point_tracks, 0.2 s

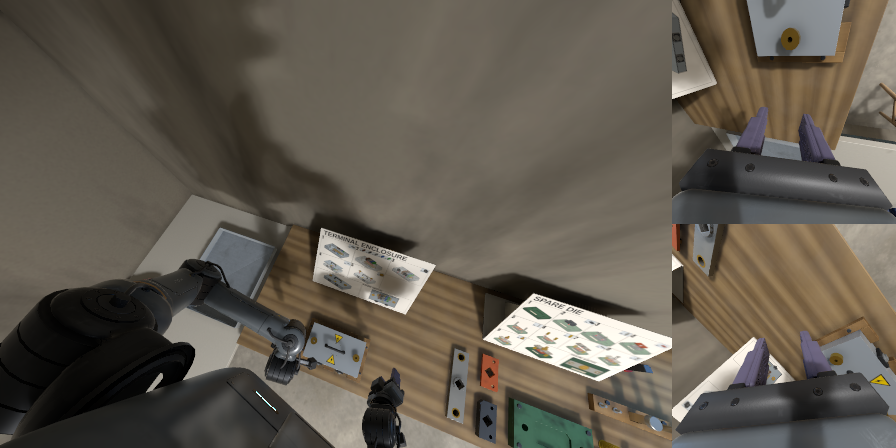R 173 502 729, 34 8 94, -73 65 20, 44. L -164 396 795, -10 10 99, -55 83 -13, 44. Base. Camera 1017, 0 -43 -90
0: (383.4, 401.9, 0.616)
1: (396.0, 372.1, 0.722)
2: (380.6, 382.2, 0.735)
10: (284.4, 350.3, 0.676)
11: (283.5, 342.6, 0.790)
12: (293.9, 326.4, 0.799)
base: (0.000, 0.000, 0.000)

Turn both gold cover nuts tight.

0: (383.3, 401.8, 0.616)
1: (396.0, 372.0, 0.722)
2: (380.6, 382.1, 0.735)
10: (278.6, 352.5, 0.669)
11: (280.3, 342.5, 0.787)
12: (286.3, 324.7, 0.790)
